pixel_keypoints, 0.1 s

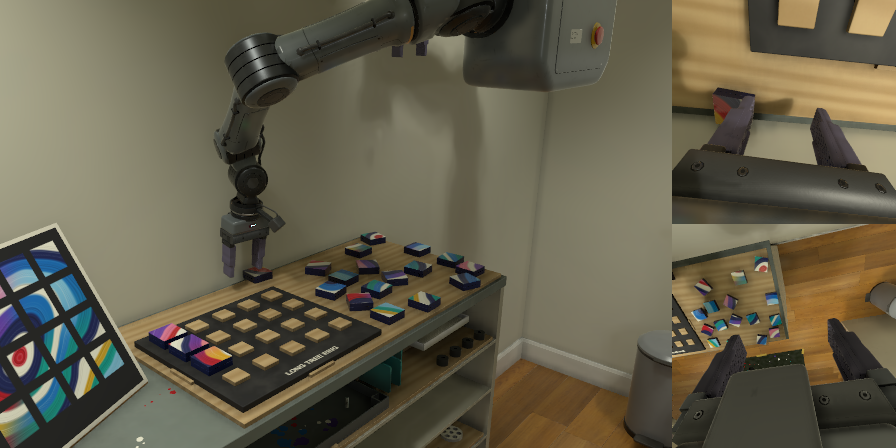R 186 -436 1586, -1 95 31, 66 -22 71, 94. L -203 92 1375, -10 91 40, -73 20 -65, 64. Base. Camera 577, 1 -95 -31

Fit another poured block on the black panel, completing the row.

R574167500 L422483532402562533432548531 B500500500
